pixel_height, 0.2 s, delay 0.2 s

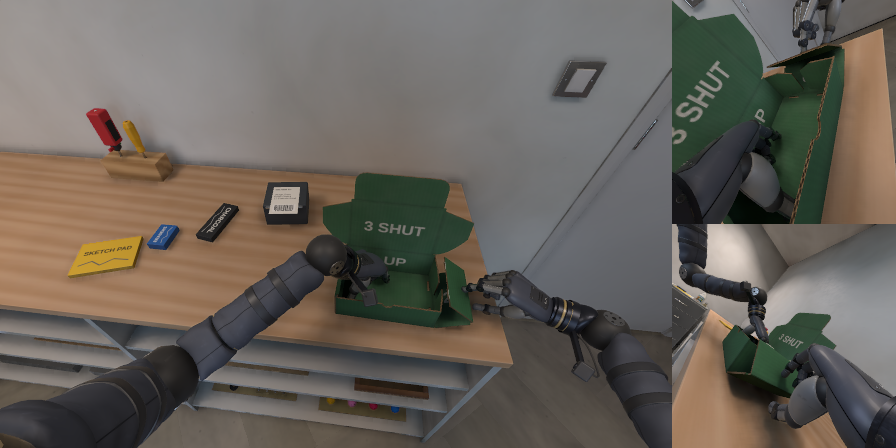R 299 576 352, -66 64 38, -56 -77 31, 25, tips 15 19 125, 15 75 126, 6 43 74, -10 40 66, -22 39 59. L 77 610 390, 0 100 0, -81 0 -59, 72, tips 15 13 122, 15 -105 124, 7 -43 74, -10 -40 66, -21 -39 60. Base. Camera 622, 0 70 71, 100 0 0

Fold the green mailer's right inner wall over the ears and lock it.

R460289068499500498499t500500500i500500500m500500500r500500500l500500500 L367294001499500500486t503495501i501502501m500500500r500500500l500500500 B500500500
